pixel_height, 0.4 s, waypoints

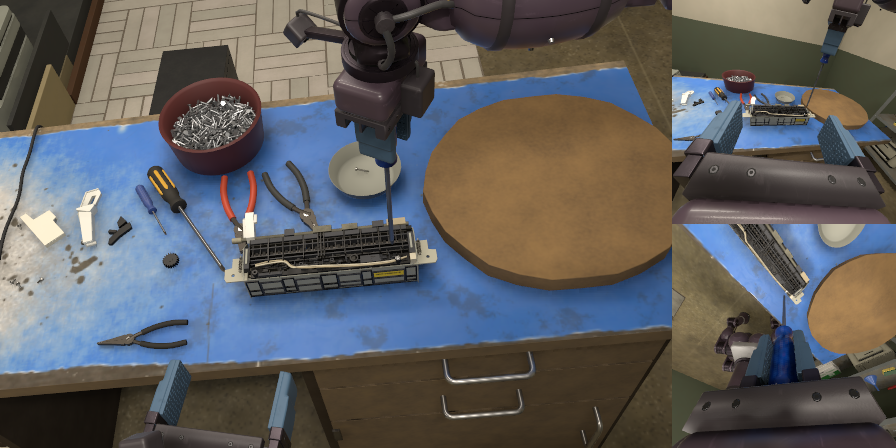R -8 506 478, -1 100 0, 47 1 88, 24. L -162 566 239, 16 1 99, 99 0 -16, 94. Camera 801, -9 80 59, 99 11 0

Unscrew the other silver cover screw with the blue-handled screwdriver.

R389144277500501499476 L230385234500500500500
